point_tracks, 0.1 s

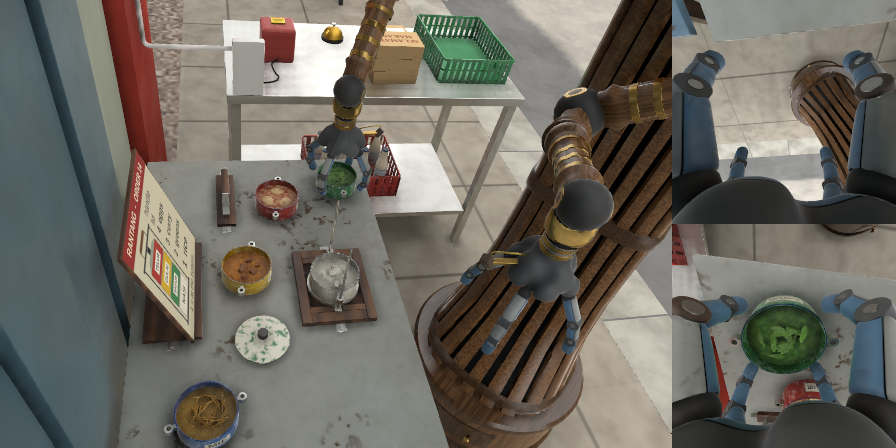R 2 -143 1531, -12 70 71, -47 59 -66, 137, tips 0 -77 179, 79 0 179, 0 79 179, -79 0 179. L 347 166 1004, -12 69 71, -75 -53 39, 195, tips 0 110 179, 110 0 179, 0 -110 179, -110 0 179. Base. Camera 1032, 13 -69 -71
0: (340.7, 141.2, 1.446)
1: (347.8, 160.6, 1.582)
2: (322.6, 188.8, 1.479)
3: (0.000, -0.077, 0.179)
4: (0.079, 0.000, 0.179)
5: (0.000, 0.079, 0.179)
6: (-0.079, 0.000, 0.179)
10: (540.1, 270.1, 0.918)
11: (467.4, 277.4, 1.045)
12: (566.8, 343.9, 0.962)
13: (0.000, 0.110, 0.179)
14: (0.110, 0.000, 0.179)
15: (0.000, -0.110, 0.179)
16: (-0.110, 0.000, 0.179)
base: (0.000, 0.000, 0.000)

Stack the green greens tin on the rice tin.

0: (340.6, 144.3, 1.453)
1: (346.6, 164.4, 1.585)
2: (323.6, 190.2, 1.490)
3: (0.000, -0.074, 0.179)
4: (0.067, 0.000, 0.179)
5: (0.000, 0.067, 0.179)
6: (-0.067, 0.000, 0.179)
10: (540.3, 270.1, 0.918)
11: (467.5, 277.4, 1.045)
12: (566.9, 343.9, 0.962)
